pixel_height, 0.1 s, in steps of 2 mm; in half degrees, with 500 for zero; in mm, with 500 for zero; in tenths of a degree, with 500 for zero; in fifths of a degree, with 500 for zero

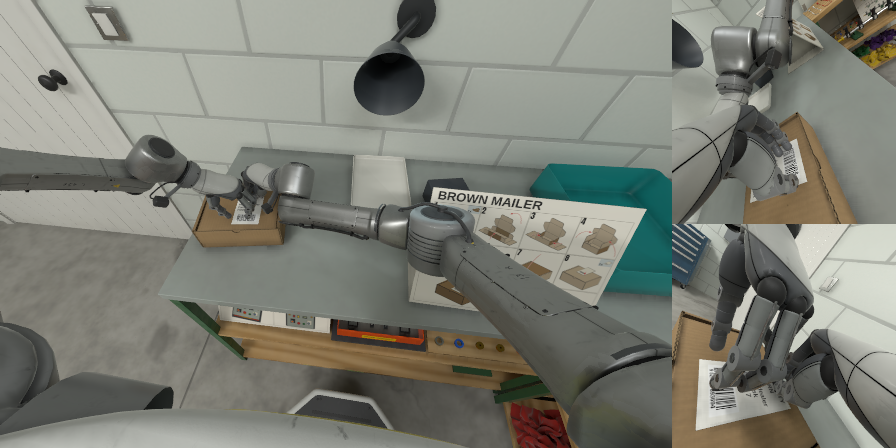R -244 565 568, -32 91 25, -73 -41 55, 0, tips 19 49 132, 26 58 137, 6 53 134, -11 46 61. L -270 551 479, 2 100 8, -98 4 -18, 35, tips 14 -25 134, 26 -76 136, 7 -76 135, -11 -44 71. Base. Head 8 51. Camera 1441, 0 78 63, 100 0 0

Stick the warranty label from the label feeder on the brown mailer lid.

R261187450500500500545t494467502i500527499m501534501r500499508 L238213444498505501499t500500500i500500500m499500500r500500500
